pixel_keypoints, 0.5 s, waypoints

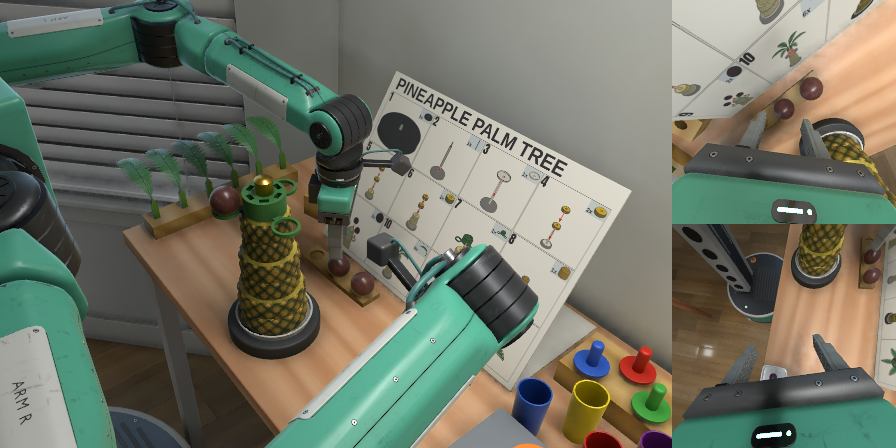R 35 164 707, -44 48 76, 56 -51 65, 83. L 5 25 1021, 0 79 62, -16 61 -78, 51. Camera 727, 0 -79 -61

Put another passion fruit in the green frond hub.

R589661499 L502470532498579531505537529
